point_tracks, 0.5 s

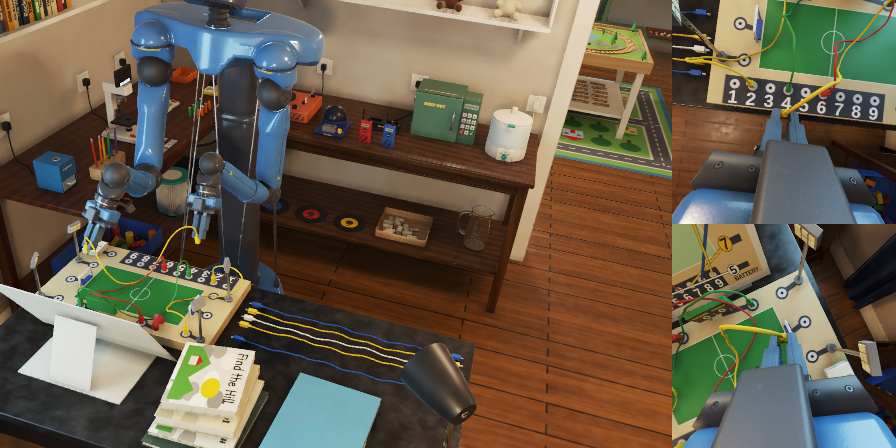R -723 60 1895, -39 91 12, -83 -41 37, 12. L -426 33 2004, -18 98 4, -95 -19 27, 12. Base. Camera 1306, 8 -83 -55
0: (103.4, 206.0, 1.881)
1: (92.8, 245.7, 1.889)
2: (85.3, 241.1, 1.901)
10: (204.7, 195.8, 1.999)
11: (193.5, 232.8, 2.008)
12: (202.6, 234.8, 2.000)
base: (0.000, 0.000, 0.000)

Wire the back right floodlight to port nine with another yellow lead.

0: (78.3, 227.8, 1.841)
1: (66.4, 267.8, 1.848)
2: (62.1, 264.9, 1.857)
10: (202.3, 195.9, 2.004)
11: (191.4, 232.8, 2.010)
12: (197.2, 234.2, 2.006)
